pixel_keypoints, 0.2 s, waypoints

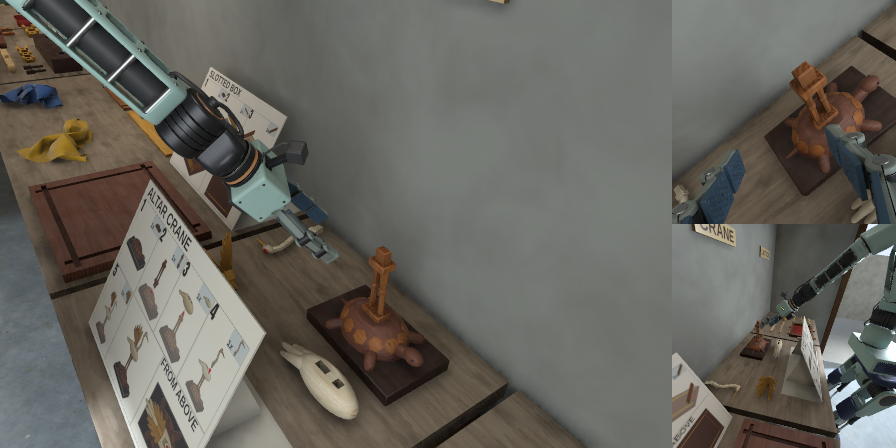R -24 13 821, 57 50 66, 21 68 -70, 81. Base. Camera 691, 6 -84 -55

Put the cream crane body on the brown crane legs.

R441478510487513498484583497 B500500500
